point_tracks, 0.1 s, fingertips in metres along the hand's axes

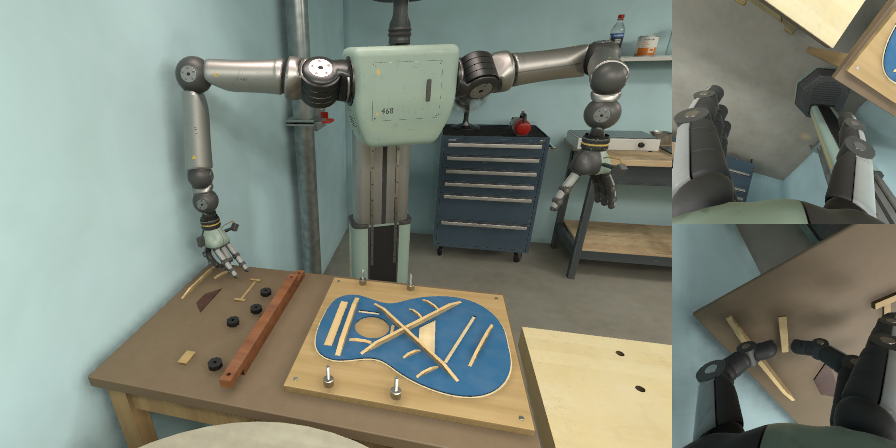R -378 145 1287, 9 92 37, 82 15 -55, 14, tips 0 -17 129, 23 101 131, 0 15 130, -23 101 130. L 654 -57 1050, 3 91 42, -98 10 -14, 126, tips 0 76 145, 23 -74 147, 0 -74 147, -23 -74 147. Base. Camera 670, -3 -91 -41
0: (212.5, 233.9, 1.243)
1: (216.5, 266.3, 1.297)
2: (223.3, 268.4, 1.278)
3 thumb: (0.000, -0.017, 0.129)
4 index: (0.023, 0.101, 0.131)
5 middle: (0.000, 0.015, 0.130)
6 ring: (-0.023, 0.101, 0.130)
10: (590.2, 157.8, 1.000)
11: (554.9, 204.4, 1.039)
12: (603.8, 199.1, 1.060)
13 thumb: (0.000, 0.076, 0.145)
14 index: (0.023, -0.074, 0.147)
15 middle: (0.000, -0.074, 0.147)
16 ring: (-0.023, -0.074, 0.147)
base: (0.000, 0.000, 0.000)

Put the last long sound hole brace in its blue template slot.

0: (212.5, 234.4, 1.244)
1: (216.5, 266.7, 1.298)
2: (223.4, 268.9, 1.279)
4 index: (0.023, 0.103, 0.128)
6 ring: (-0.023, 0.103, 0.129)
10: (590.1, 157.8, 1.000)
11: (554.9, 204.3, 1.039)
12: (603.8, 199.1, 1.060)
